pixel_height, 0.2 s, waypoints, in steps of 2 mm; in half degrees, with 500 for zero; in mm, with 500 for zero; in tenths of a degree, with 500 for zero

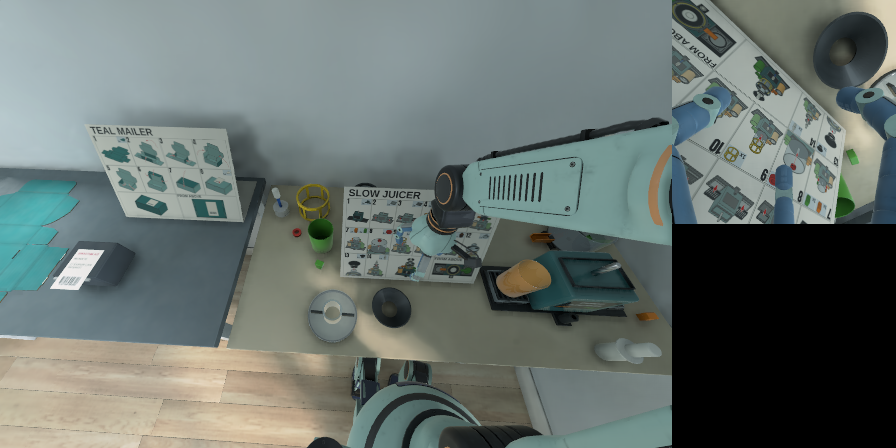R 205 518 235, 0 100 0, -98 0 -18, 97, tips 0 -57 146, 49 28 147, -49 28 147. Base. Camera 1462, 0 85 53, 100 0 0

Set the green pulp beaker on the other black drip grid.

R415252474500499500501t500500500i500500500m500500500 B500500500
